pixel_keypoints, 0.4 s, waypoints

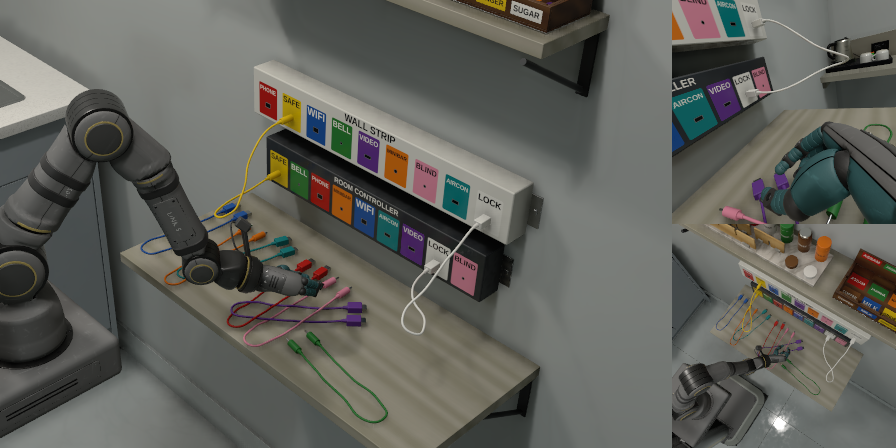R -44 103 1741, 51 7 86, 79 36 -50, 9, tips 13 24 104, 14 54 104, 5 37 62. Base. Camera 1139, 3 -83 -55

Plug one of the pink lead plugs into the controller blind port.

R448602528477597527492609526t499497501i499502501m500500500 B500500500
